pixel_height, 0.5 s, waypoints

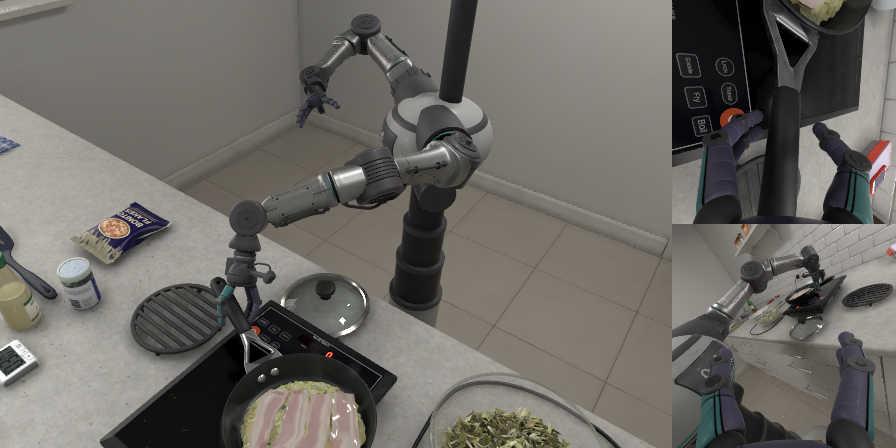R -39 577 1177, 10 7 -99, -91 41 -6, 83, tips 0 -50 96, 8 49 97, -8 49 97. L -163 680 617, -13 81 -58, -64 -51 -58, 41, tips 0 30 96, 8 -23 97, -8 -23 97. Camera 797, 0 61 79, 100 -1 0

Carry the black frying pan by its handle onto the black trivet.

R317113221 L234331100500500500475t500486500i500511500m500511500
